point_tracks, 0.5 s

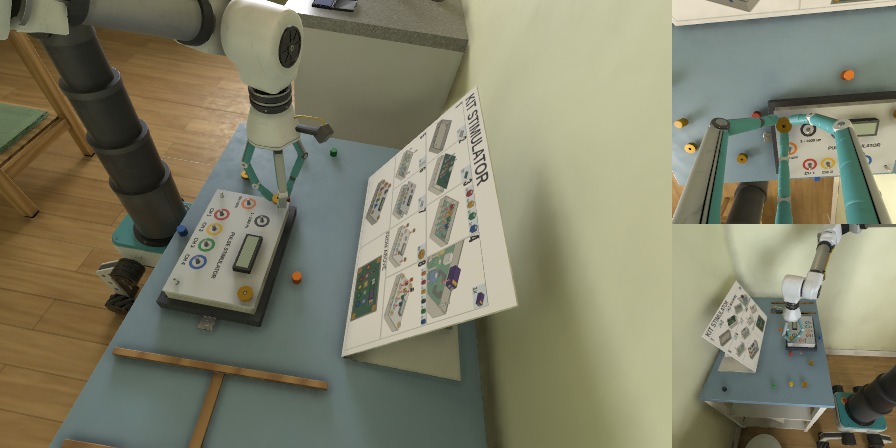R -109 -50 643, -8 62 78, -69 53 -49, 18, tips 0 -15 198, 13 7 198, -14 8 199. Base. Camera 557, 8 -62 -78
0: (274.1, 147.3, 0.549)
1: (285.8, 192.1, 0.652)
2: (270.3, 202.0, 0.634)
3: (0.000, -0.015, 0.198)
4: (0.013, 0.007, 0.198)
5: (-0.014, 0.008, 0.199)
base: (0.000, 0.000, 0.000)

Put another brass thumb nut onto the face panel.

0: (273.8, 150.7, 0.554)
1: (282.6, 196.4, 0.654)
2: (273.2, 202.5, 0.643)
3: (0.000, -0.003, 0.194)
4: (-0.005, 0.000, 0.192)
5: (0.007, -0.003, 0.190)
